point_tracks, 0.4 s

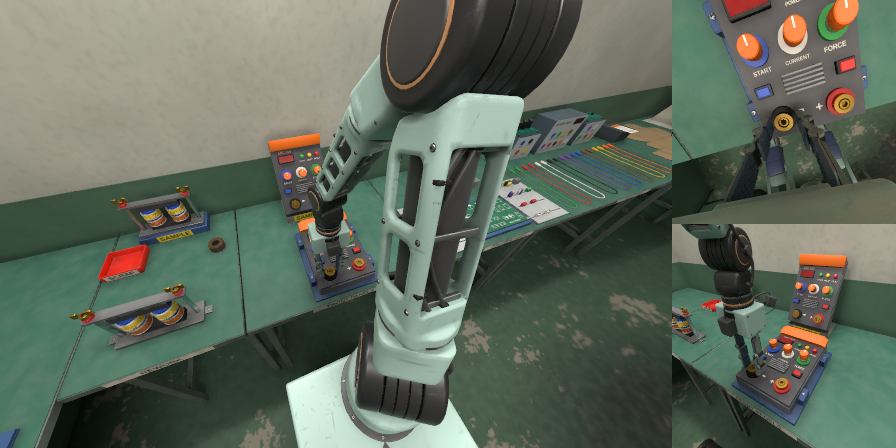R -18 135 684, 0 70 71, 95 -22 21, 41. Base. Camera 680, 0 -69 -72
0: (328.1, 242.0, 0.599)
1: (319.3, 269.9, 0.678)
2: (338.5, 264.6, 0.691)
base: (0.000, 0.000, 0.000)

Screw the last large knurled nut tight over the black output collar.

0: (328.2, 242.0, 0.599)
1: (322.2, 268.0, 0.682)
2: (335.9, 266.3, 0.686)
